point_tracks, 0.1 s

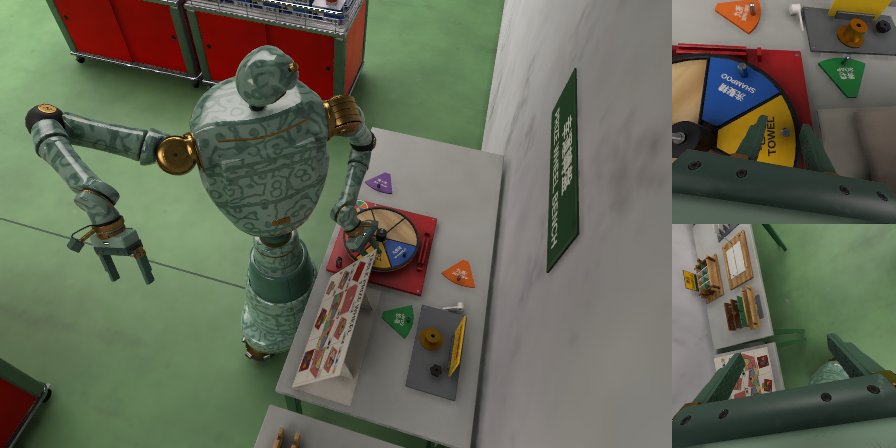R -499 129 1125, 19 90 40, -90 0 44, 110. L 140 116 1669, 55 72 43, -52 69 -50, 44. Base. Camera 1501, 2 -59 -81
0: (111.3, 232.1, 1.077)
1: (149.4, 277.5, 1.096)
2: (112.0, 274.6, 1.153)
10: (356.2, 231.4, 1.618)
11: (369.4, 261.5, 1.653)
12: (377.9, 248.7, 1.685)
base: (0.000, 0.000, 0.000)

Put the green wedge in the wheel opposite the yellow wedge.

0: (111.4, 232.0, 1.077)
1: (149.5, 277.3, 1.096)
2: (112.0, 274.5, 1.153)
10: (363.9, 224.8, 1.607)
11: (375.3, 256.0, 1.641)
12: (384.7, 243.7, 1.673)
